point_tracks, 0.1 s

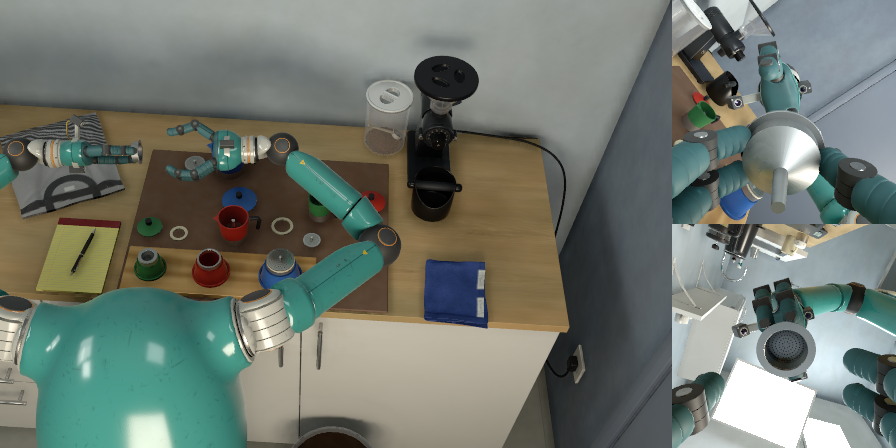R -351 -158 1744, -100 3 -7, 4 97 -24, 70, tips 0 -44 146, 12 43 147, -12 43 147. L -438 -154 1733, 100 -2 6, 6 -2 -100, 37, tips 0 27 145, 12 -27 147, -12 -27 146. Base. Camera 1551, 4 -62 -78
0: (228.7, 149.0, 1.752)
1: (173.1, 130.7, 1.755)
2: (172.8, 169.8, 1.733)
3: (0.000, -0.044, 0.146)
4: (0.012, 0.043, 0.147)
5: (-0.012, 0.043, 0.147)
10: (74.5, 152.4, 1.725)
11: (128.8, 150.0, 1.705)
12: (133.8, 152.7, 1.761)
13: (0.000, 0.027, 0.145)
14: (0.012, -0.027, 0.147)
15: (-0.012, -0.027, 0.146)
base: (0.000, 0.000, 0.000)

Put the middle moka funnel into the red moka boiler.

0: (222.8, 149.1, 1.750)
1: (167.1, 132.8, 1.751)
2: (166.7, 168.0, 1.732)
3: (0.000, -0.036, 0.146)
4: (0.012, 0.035, 0.147)
5: (-0.012, 0.035, 0.147)
10: (74.5, 152.5, 1.725)
11: (129.5, 150.4, 1.712)
12: (133.2, 152.5, 1.754)
13: (0.000, 0.016, 0.141)
14: (0.012, -0.016, 0.144)
15: (-0.012, -0.018, 0.144)
